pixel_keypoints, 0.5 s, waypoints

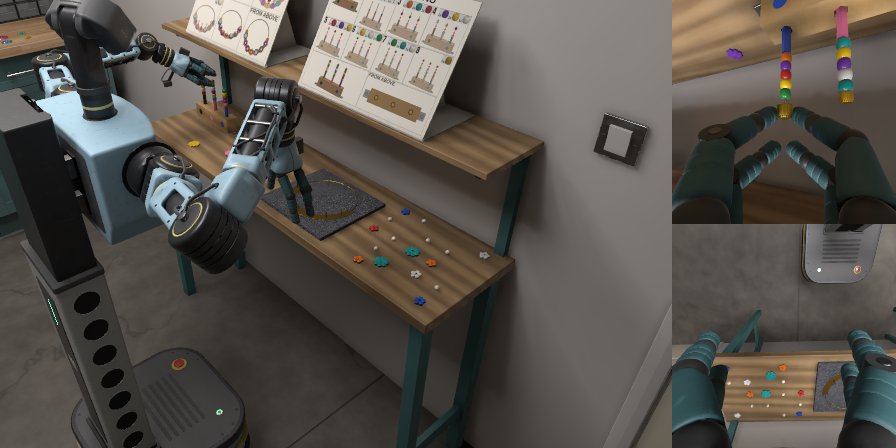R -108 -49 1155, -1 81 58, -66 -44 60, 112, tips 19 -66 131, 19 66 131, -19 66 131, -19 -66 131. L -418 -484 1890, 80 30 52, -30 -55 78, 9, tips 18 13 131, 19 -12 131, -19 -10 129, -19 10 129. Base. Camera 1706, 1 -81 -58

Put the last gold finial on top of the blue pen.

R444384501467483501428443501m500500500r500500500 L354250517386272515387276520t500495498i500507498m500503499r500497499 B500500500
